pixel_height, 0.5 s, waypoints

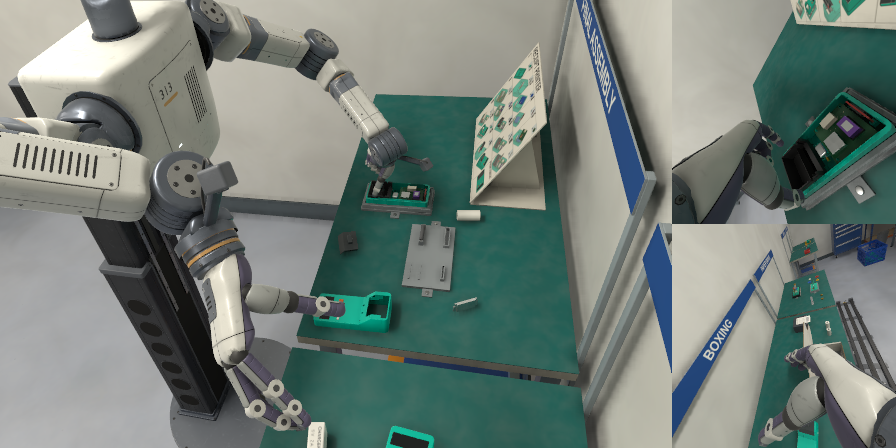R -61 459 299, 81 56 -15, -33 23 -92, 96, tips 15 -12 123, 21 106 124, 4 106 125, -13 107 122, -28 104 102. L 34 900 1133, -31 95 7, -24 0 -97, 48, tips 15 -4 125, 15 -91 125, 6 -44 66, -10 -42 58, -22 -41 52. Camera 961, -6 68 73, 100 9 0

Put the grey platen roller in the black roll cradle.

R315359503 L380179076496516460473t500482499i500522500m500501508r500502508l501502508
